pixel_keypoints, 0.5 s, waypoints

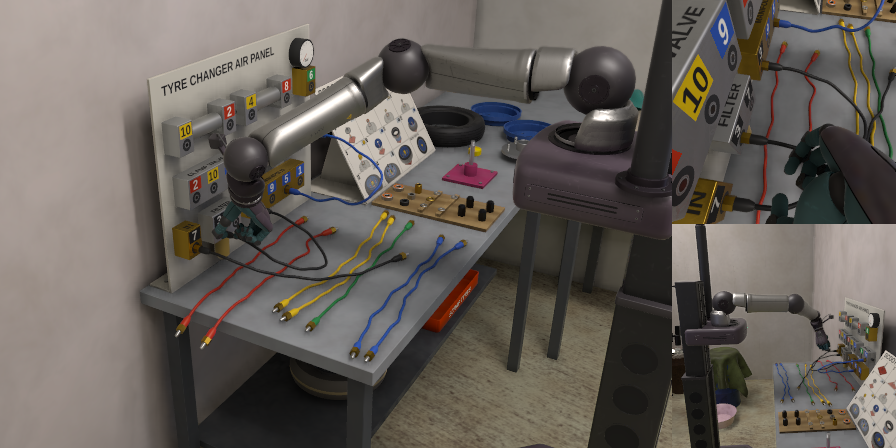R -211 32 1491, -56 73 40, 60 3 80, 11, tips 18 28 107, 17 66 108, 6 43 74, -10 40 68, -21 39 59. Base. Camera 1616, 1 -89 -45

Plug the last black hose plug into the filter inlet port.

R499408534463469545479478538t500500500i500500500m500500499r500501499l500500500 B500500500
